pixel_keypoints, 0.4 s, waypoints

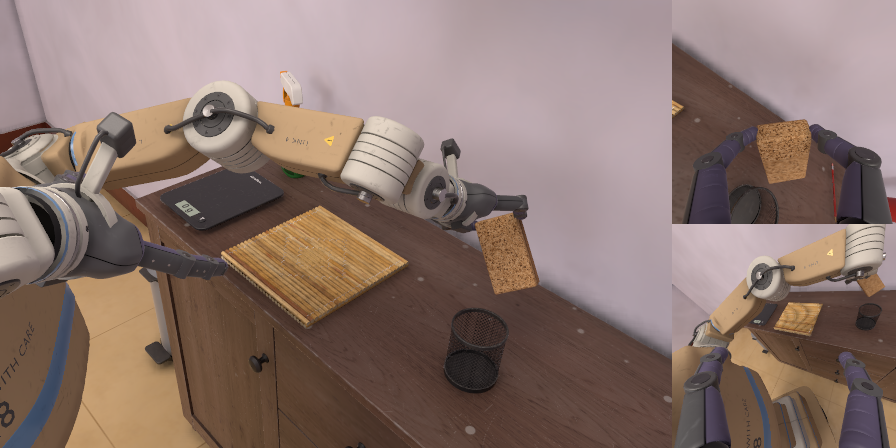R -169 0 547, 12 -4 99, 85 51 -8, 126, tips 0 -74 146, 0 74 147. L 233 -7 903, 61 16 77, 79 -23 -57, 56, tips 0 36 146, 0 -36 146. Camera 729, 2 -82 -57

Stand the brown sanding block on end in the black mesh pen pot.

R236511498 L621500436685506443643509440t500472492i500540486
